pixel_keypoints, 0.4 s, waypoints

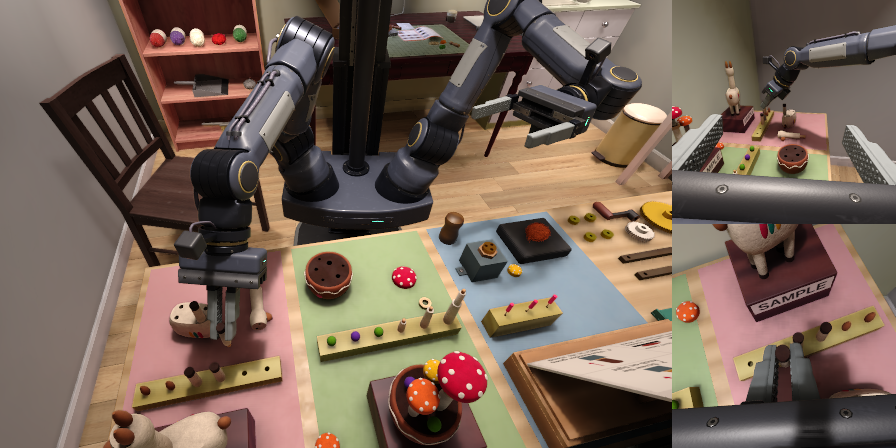R -164 154 491, -6 99 15, -100 -7 4, 10. L 271 -160 541, -92 31 -22, -37 -58 72, 110. Base. Camera 591, 2 -69 -73

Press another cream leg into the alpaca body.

R351456559359572560347572557 L724325500639330500699375500 B500500500
